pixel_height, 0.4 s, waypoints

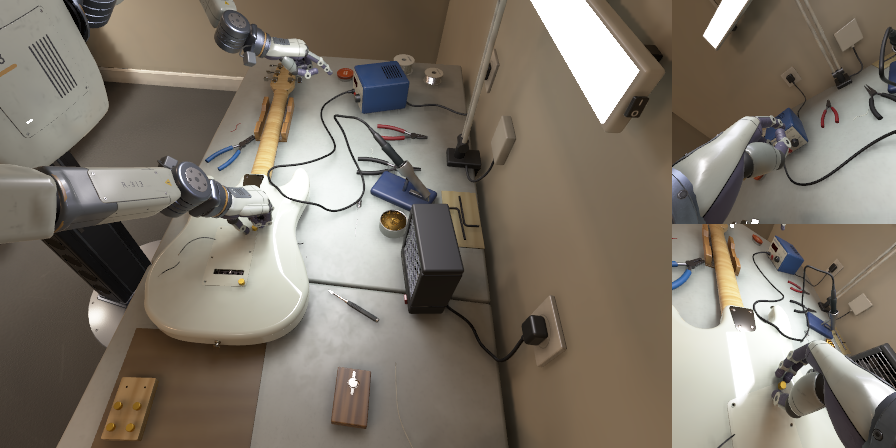R -179 637 489, 0 100 -1, 74 0 67, 17, tips 15 31 124, 24 63 125, 6 63 125, -10 41 65, -21 39 59. L -79 578 938, 36 93 9, -90 38 -22, 0, tips 33 -78 94, 29 -110 121, 5 -40 64, -10 -37 59, -22 -37 54. Base. Camera 716, 0 79 61, 100 0 0

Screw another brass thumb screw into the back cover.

R252224081501489499501t499499500i500501500m500500500r500500500l500500499 L307079138499501500500t500500500i500500500m500500500r500500500l500500500 B500500500
